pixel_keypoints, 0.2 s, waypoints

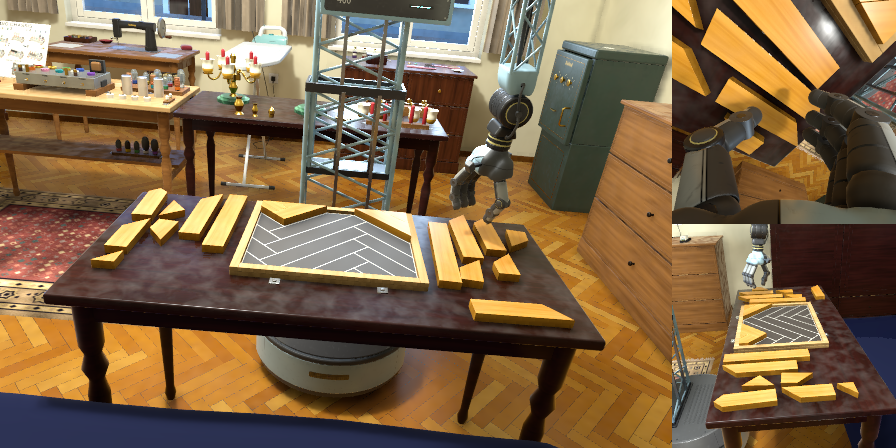R 375 -44 1346, -14 84 52, -56 -50 66, 60, tips 0 -43 176, 30 40 178, 0 40 178, -30 40 178. Camera 612, 8 -90 -43

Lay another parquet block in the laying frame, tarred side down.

R669417504671488503641470497t500500500i500500500m500500500r500501500
